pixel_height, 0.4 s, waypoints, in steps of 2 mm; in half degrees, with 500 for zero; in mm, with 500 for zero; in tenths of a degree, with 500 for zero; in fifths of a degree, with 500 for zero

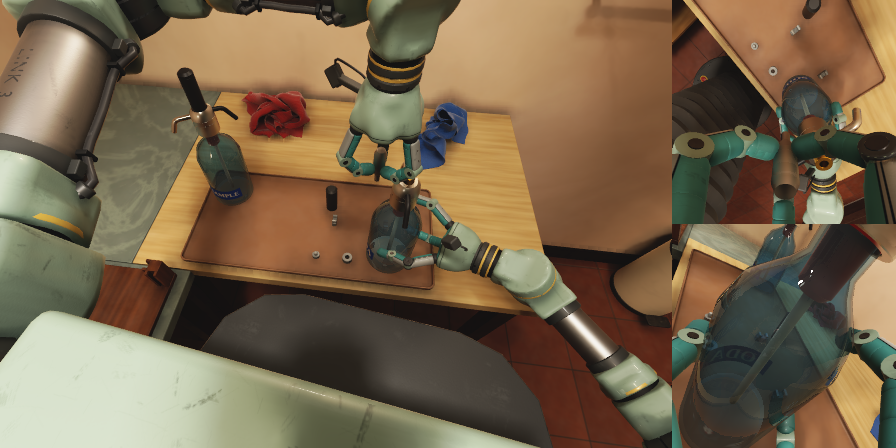R 131 547 348, -80 21 56, 57 -3 82, 106, tips 0 -72 145, 49 28 148, -47 29 147. L 63 362 328, 0 100 -1, 24 1 97, 12, tips 0 15 132, 12 -6 132, -11 -7 132. Base. Head 14 57. Camera 1470, 0 84 54, 100 0 0

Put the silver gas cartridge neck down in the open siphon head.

R401226461499500501485t501543498i479472494m508475497 L415158563500492501488t500490493i485508488m513508489 B500500500
